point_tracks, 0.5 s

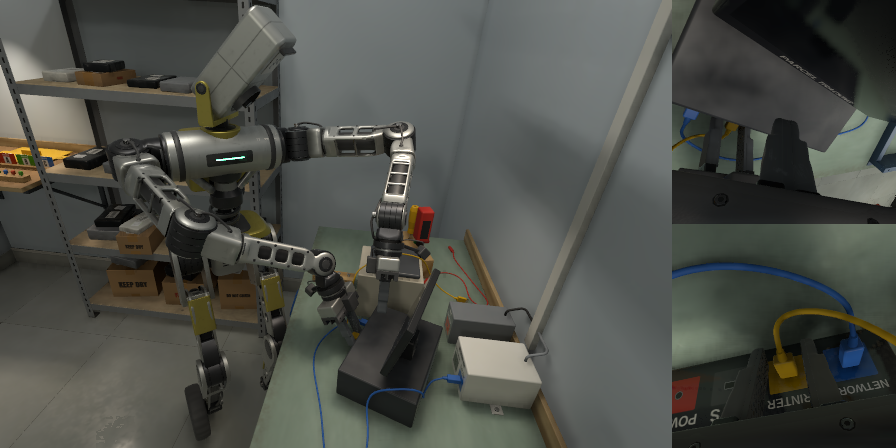R 45 276 904, 40 89 23, 45 -41 80, 30. L 105 190 833, -9 99 6, -7 5 -100, 0. Base. Camera 697, 5 -88 -47
0: (333.7, 293.4, 0.876)
1: (349.0, 340.9, 0.884)
2: (357.1, 327.8, 0.923)
10: (386.5, 254.1, 0.825)
11: (381.4, 307.3, 0.823)
12: (380.9, 304.9, 0.842)
base: (0.000, 0.000, 0.000)

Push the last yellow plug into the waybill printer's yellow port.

0: (333.3, 293.4, 0.877)
1: (348.6, 340.8, 0.885)
2: (356.7, 327.8, 0.925)
10: (386.5, 254.3, 0.825)
11: (381.4, 307.4, 0.823)
12: (380.9, 305.0, 0.843)
